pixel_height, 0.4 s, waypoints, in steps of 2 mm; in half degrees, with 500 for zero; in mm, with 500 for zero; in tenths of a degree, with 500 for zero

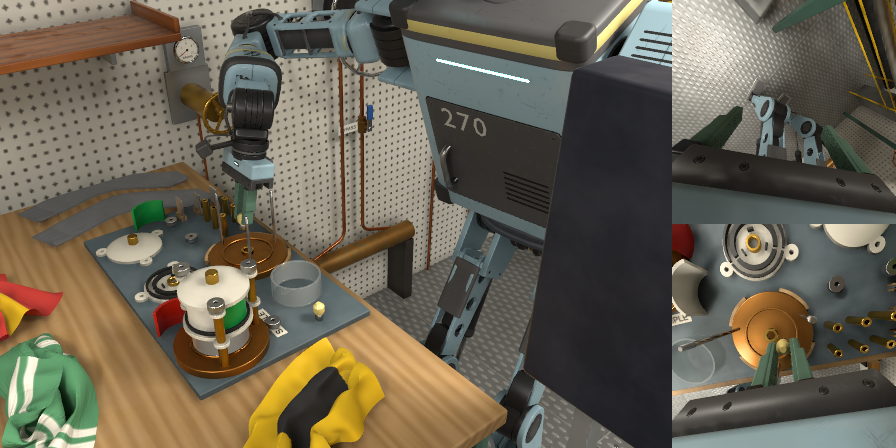R -192 593 1045, -16 98 -12, -60 0 80, 18. L 368 778 802, -26 95 15, -88 -30 37, 110. Base. Camera 1487, -1 51 86, 100 3 0

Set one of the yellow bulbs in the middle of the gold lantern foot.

R248232435501500500497 L562370354500500500500 B499500500
